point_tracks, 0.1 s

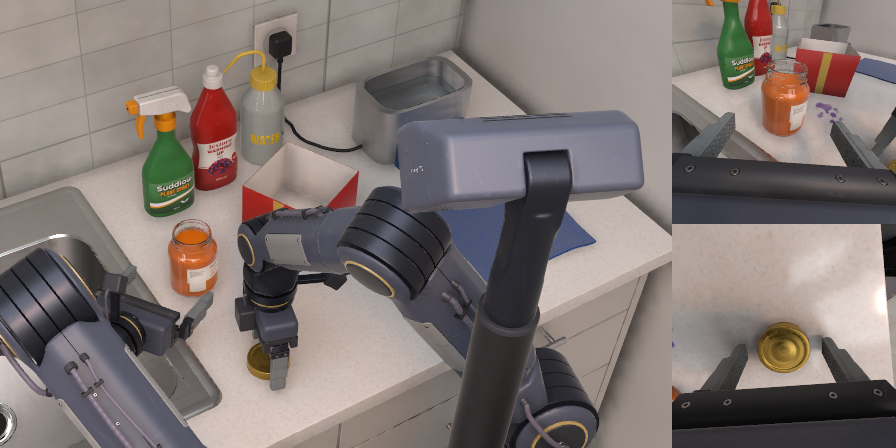R -94 182 1555, -6 73 68, 30 66 -68, 85. L -237 90 1576, 34 -42 84, 93 29 -22, 110. Camera 1218, 6 -73 -68
0: (269.4, 295.3, 1.473)
1: (257.8, 326.9, 1.591)
2: (277.7, 383.2, 1.519)
10: (124.5, 329.9, 1.475)
11: (208.4, 301.4, 1.562)
12: (125.7, 273.0, 1.591)

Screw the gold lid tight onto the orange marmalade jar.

0: (269.0, 297.0, 1.476)
1: (261.2, 338.9, 1.580)
2: (273.5, 373.7, 1.536)
10: (124.5, 330.0, 1.476)
11: (208.4, 301.5, 1.562)
12: (125.7, 273.2, 1.591)
